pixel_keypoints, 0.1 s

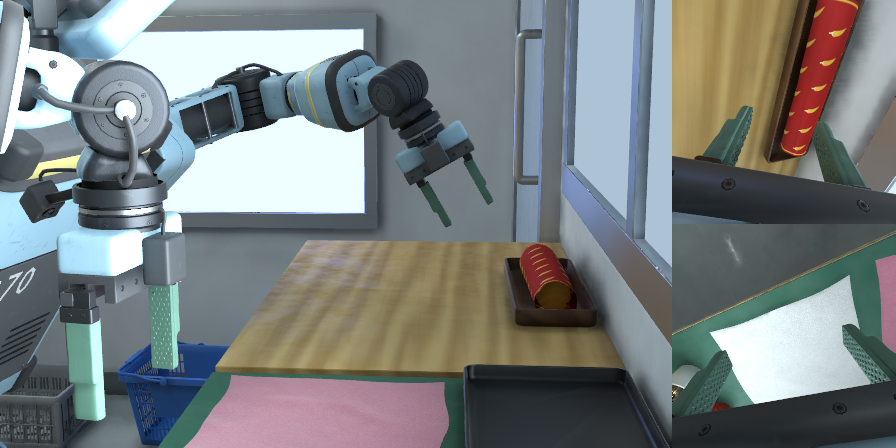R -160 118 786, 1 98 18, 29 -17 94, 110. L 198 -25 1543, 50 86 11, 86 -48 -18, 61. Base. Camera 391, -1 -98 -18

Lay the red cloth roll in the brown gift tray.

done
